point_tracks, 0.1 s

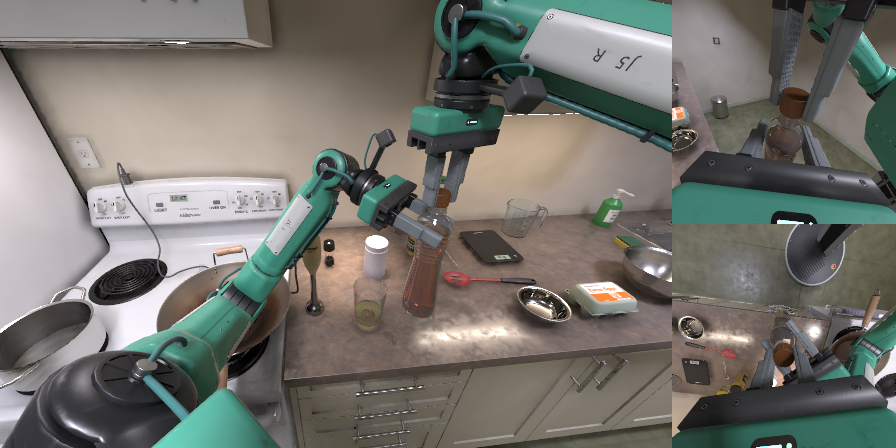R 154 -43 396, 1 85 53, -92 21 -33, 27. L 163 10 424, 78 52 -36, -60 42 -68, 48. Camera 696, 0 -85 -53
0: (458.4, 106.0, 0.333)
1: (451.6, 191.1, 0.404)
2: (426.4, 196.8, 0.389)
10: (375.2, 192.8, 0.466)
11: (430.8, 239.4, 0.400)
12: (445.3, 220.3, 0.447)

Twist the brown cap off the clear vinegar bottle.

0: (458.3, 105.5, 0.333)
1: (444.7, 192.4, 0.399)
2: (433.2, 194.9, 0.392)
10: (375.3, 192.6, 0.467)
11: (431.7, 238.1, 0.403)
12: (444.7, 220.9, 0.445)
